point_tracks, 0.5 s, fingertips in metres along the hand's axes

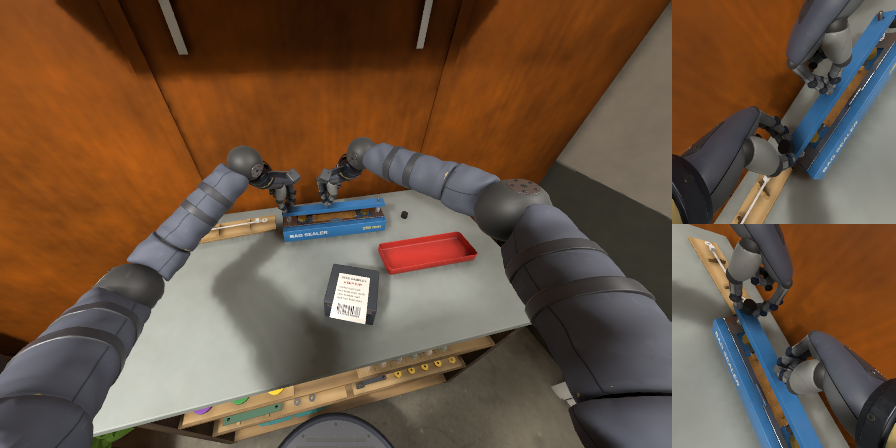R -23 -68 707, 0 73 69, -70 -49 52, 0, tips 15 46 122, 23 49 125, 5 47 124, -10 44 55, -22 42 50. L -152 -55 687, 0 73 68, -27 66 -70, 19, tips 15 -32 125, 24 -64 126, 7 -67 125, -10 -40 66, -21 -39 59. Base. Head 0 43. Camera 547, 0 -73 -68
0: (326.9, 167.3, 0.624)
1: (329.9, 202.9, 0.701)
2: (325.6, 200.1, 0.712)
3 thumb: (0.015, 0.046, 0.122)
4 index: (0.023, 0.049, 0.125)
5 middle: (0.005, 0.047, 0.124)
6 ring: (-0.010, 0.044, 0.055)
7 little: (-0.022, 0.042, 0.050)
10: (278.7, 170.4, 0.605)
11: (282.7, 209.1, 0.673)
12: (288.2, 201.4, 0.700)
13 thumb: (0.015, -0.032, 0.125)
14 index: (0.024, -0.064, 0.126)
15 middle: (0.007, -0.067, 0.125)
16 ring: (-0.010, -0.040, 0.066)
17 little: (-0.021, -0.039, 0.059)
base: (0.000, 0.000, 0.000)
head: (-0.001, 0.751)

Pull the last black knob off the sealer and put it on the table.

0: (327.1, 169.2, 0.630)
1: (330.4, 204.4, 0.706)
2: (326.1, 201.6, 0.717)
3 thumb: (0.013, 0.042, 0.122)
4 index: (0.024, 0.050, 0.126)
5 middle: (0.005, 0.051, 0.125)
6 ring: (-0.011, 0.042, 0.058)
7 little: (-0.022, 0.041, 0.053)
10: (278.0, 166.3, 0.598)
11: (283.5, 204.0, 0.673)
12: (286.4, 200.0, 0.687)
13 thumb: (0.019, -0.068, 0.105)
14 index: (0.021, -0.043, 0.117)
15 middle: (0.005, -0.047, 0.116)
16 ring: (-0.010, -0.040, 0.060)
17 little: (-0.020, -0.039, 0.055)
head: (0.001, 0.751)
